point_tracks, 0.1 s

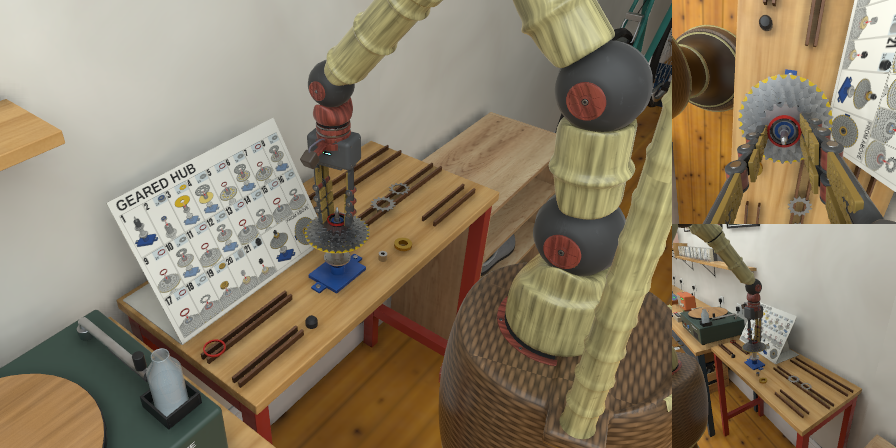R 3 -23 1287, 4 80 60, -86 -27 42, 39. Base. Camera 919, -1 -80 -60
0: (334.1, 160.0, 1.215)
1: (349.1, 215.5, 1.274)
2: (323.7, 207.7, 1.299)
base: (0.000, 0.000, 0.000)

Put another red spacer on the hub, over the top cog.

0: (334.6, 160.6, 1.217)
1: (346.9, 215.4, 1.278)
2: (325.9, 208.8, 1.298)
